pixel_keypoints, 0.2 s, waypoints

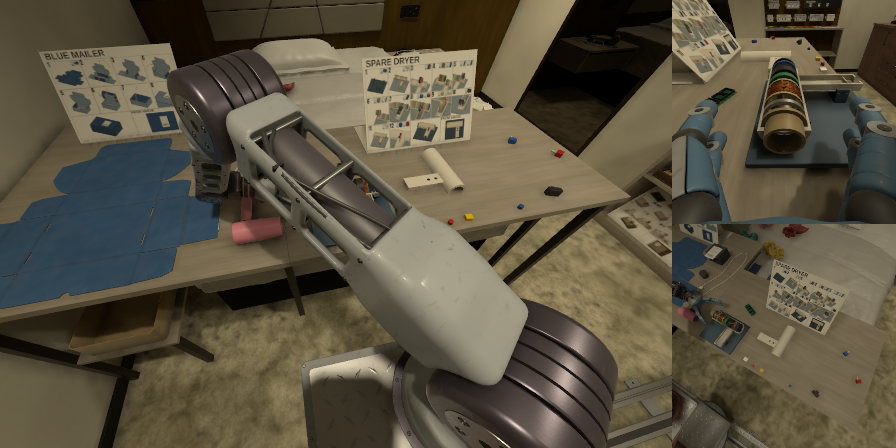R -74 -98 708, 95 0 30, 20 75 -63, 126, tips 19 -74 147, 18 74 147, -18 74 147, -18 -73 147. Base. Camera 559, 0 -63 -78

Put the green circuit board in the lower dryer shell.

R430443497470423493477471501t500507500i500496500m500496500r500504500 B500500500
